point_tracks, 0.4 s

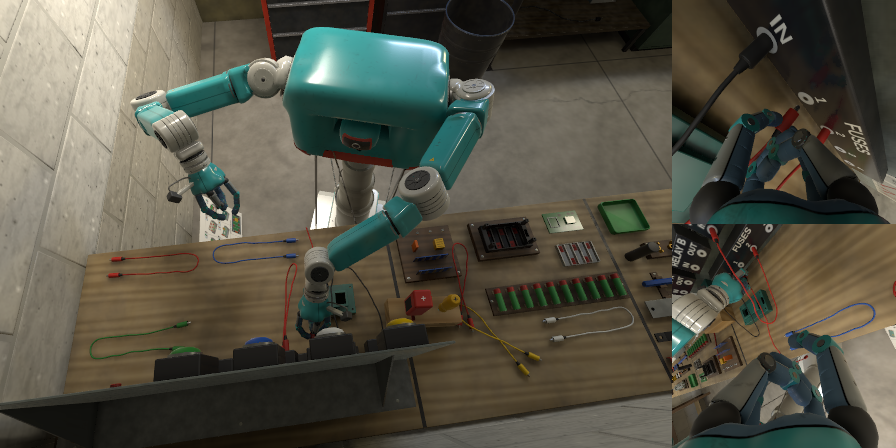R -262 -27 836, 35 78 52, -22 -47 86, 0, tips 0 22 80, 15 0 123, 0 -7 98, -15 0 123. L -62 286 895, -10 89 44, 28 45 -85, 0, tips 0 -22 80, 12 0 123, 0 8 98, -10 0 122. Base. Camera 1860, 1 -42 -91
0: (199.5, 169.1, 0.774)
1: (226.4, 213.8, 0.827)
2: (226.8, 210.2, 0.844)
3: (0.000, 0.022, 0.080)
4: (0.015, 0.000, 0.123)
5: (0.000, -0.007, 0.098)
6: (-0.015, 0.000, 0.123)
10: (314.8, 296.7, 0.841)
11: (312.1, 336.4, 0.886)
12: (310.4, 330.8, 0.903)
13: (0.000, -0.022, 0.080)
14: (0.012, 0.000, 0.123)
15: (0.000, 0.008, 0.098)
16: (-0.010, 0.000, 0.122)
base: (0.000, 0.000, 0.000)

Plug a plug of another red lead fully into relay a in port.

3: (0.000, 0.024, 0.085)
5: (0.000, -0.017, 0.087)
6: (-0.014, 0.000, 0.123)
10: (314.8, 296.7, 0.842)
11: (312.1, 336.4, 0.886)
12: (310.4, 330.8, 0.903)
13: (0.000, -0.023, 0.085)
14: (-0.001, 0.000, 0.116)
15: (0.000, 0.016, 0.087)
16: (0.005, 0.000, 0.114)
base: (0.000, 0.000, 0.001)
